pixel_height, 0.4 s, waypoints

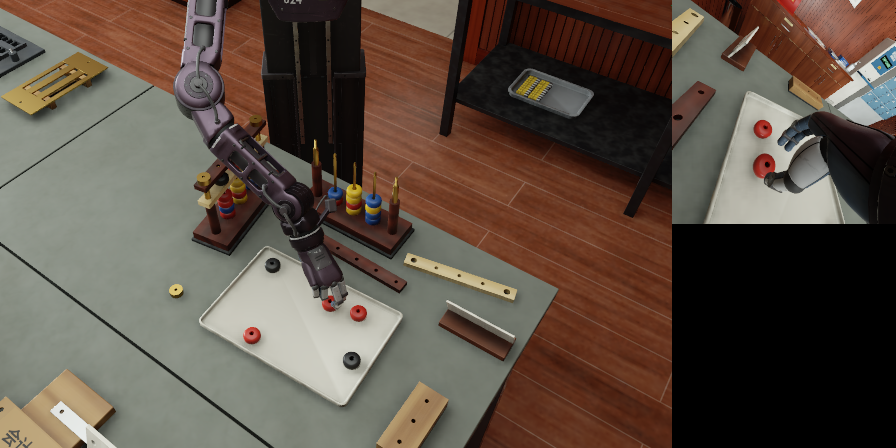R -22 1006 710, 0 100 0, 55 0 -84, 38, tips 13 14 105, 19 64 105, 5 65 105, -8 34 56, -18 33 49. Base. Camera 1061, -1 75 66, 100 1 0

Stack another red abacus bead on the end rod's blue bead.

R330299024500500500490t500506500i500496500m500495500r500500500l501499501 B500500500
